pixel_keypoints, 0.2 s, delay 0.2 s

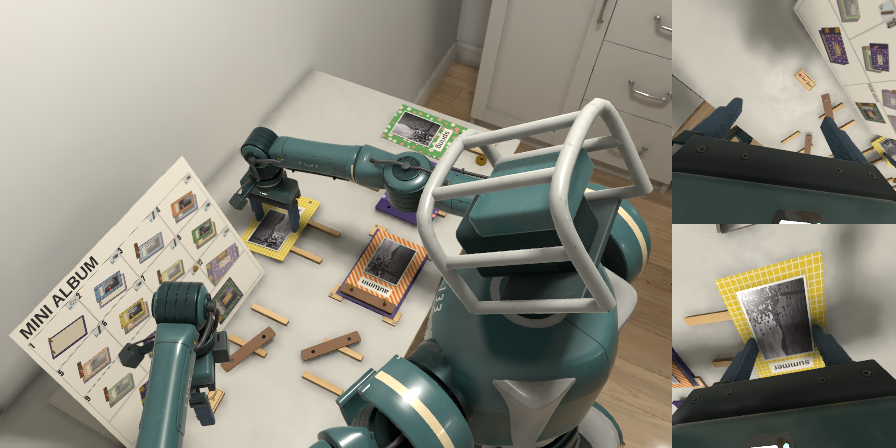R -124 -8 1469, 9 66 75, -90 -27 34, 75. L -196 239 1052, 1 64 77, -13 -76 64, 110. Base. Camera 1149, 0 -63 -77

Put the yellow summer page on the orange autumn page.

R432433499458500500424484498 L358673500 B500500500
